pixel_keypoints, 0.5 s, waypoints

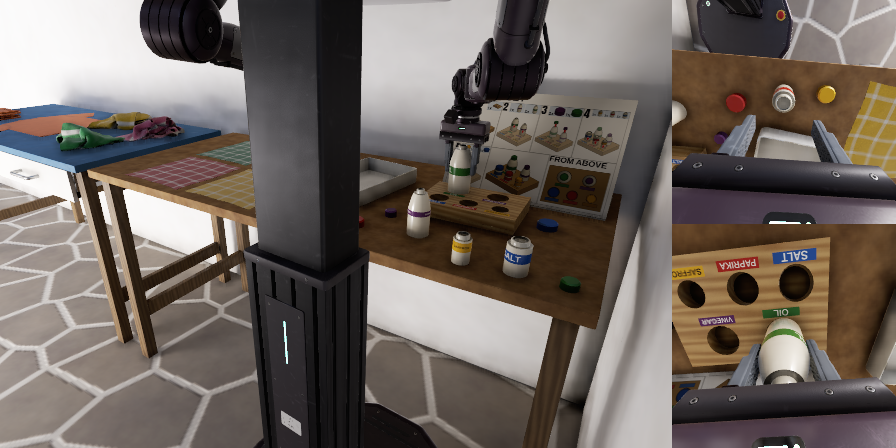R 319 -143 1124, 1 91 41, -83 -22 51, 54. L -53 -147 1026, 1 91 41, -83 -22 51, 70. Base. Camera 1232, -1 -91 -41

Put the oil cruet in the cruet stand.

R628348502635421504611415499 L475327500 B500500500
